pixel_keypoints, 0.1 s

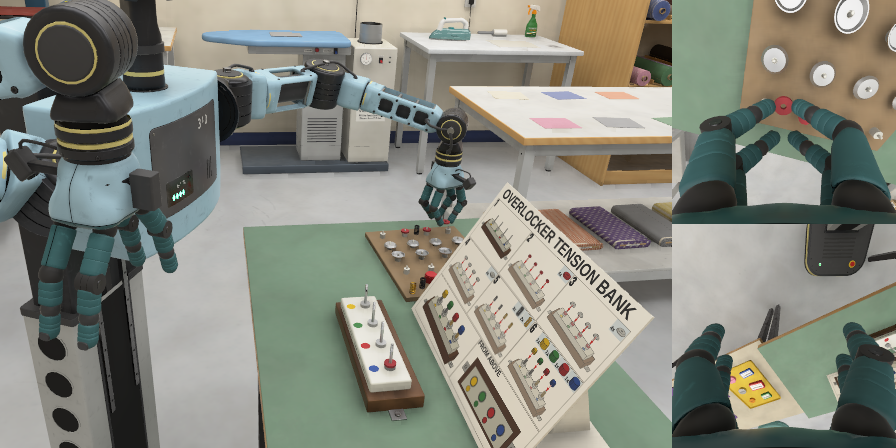R -205 61 567, -5 90 44, 28 -41 87, 112, tips 19 -66 131, 19 66 131, -19 66 131, -19 -66 131. L 247 -19 1442, -4 90 44, -87 18 -46, 14, tips 19 15 131, 19 -16 131, -19 -12 129, -19 12 129. Base. Camera 660, 5 -90 -44

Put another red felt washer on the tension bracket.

R264415500233655500318548500 L599424456589499460597497455t500498498i500504499m500500500r500500500 B500500500
